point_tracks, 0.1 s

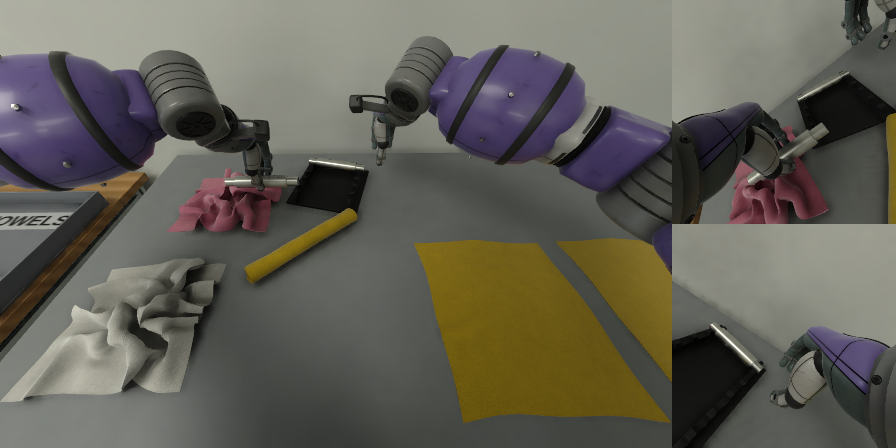R 96 -164 541, 0 59 80, 1 -80 59, 39, tips 15 20 124, 21 74 125, 4 74 125, -13 75 122. L -149 -91 487, 0 66 75, -7 75 -66, 19, tips 15 -30 124, 21 -64 125, 5 -64 126, -12 -64 121. Base. Head 0 46. Camera 1238, 0 -70 -72
0: (386.9, 96.1, 0.444)
1: (378.8, 158.9, 0.523)
2: (376.3, 142.4, 0.558)
3: (0.015, 0.020, 0.124)
4: (0.021, 0.074, 0.125)
5: (0.004, 0.074, 0.125)
6: (-0.013, 0.075, 0.122)
10: (244.5, 120.1, 0.397)
11: (258.7, 184.5, 0.474)
12: (264.0, 172.4, 0.500)
13: (0.015, -0.030, 0.124)
14: (0.021, -0.064, 0.125)
15: (0.005, -0.064, 0.126)
16: (-0.012, -0.064, 0.121)
base: (0.000, 0.000, 0.000)
head: (0.000, 0.800)

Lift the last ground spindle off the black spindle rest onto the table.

0: (372.8, 97.4, 0.458)
1: (366.6, 158.3, 0.538)
2: (366.4, 142.0, 0.572)
4: (0.021, 0.073, 0.125)
5: (0.004, 0.073, 0.125)
10: (234.6, 120.9, 0.389)
11: (251.7, 184.2, 0.470)
12: (255.1, 176.5, 0.487)
13: (0.017, -0.058, 0.113)
14: (0.020, -0.048, 0.120)
15: (0.005, -0.055, 0.122)
16: (-0.012, -0.062, 0.121)
head: (0.000, 0.798)
